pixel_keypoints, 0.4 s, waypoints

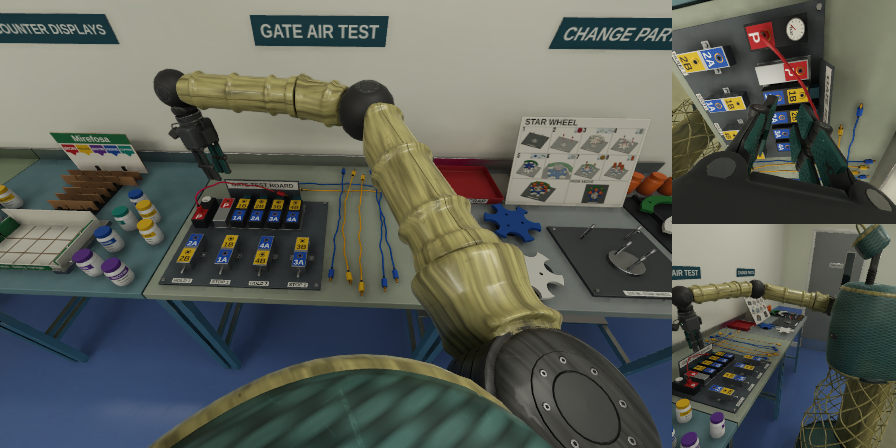R -357 -160 810, 17 74 65, 46 -64 61, 28. Base. Head -30 46. Camera 672, 0 -69 -72

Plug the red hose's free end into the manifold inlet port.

R378374570401428558406415560 B500500500 E501500
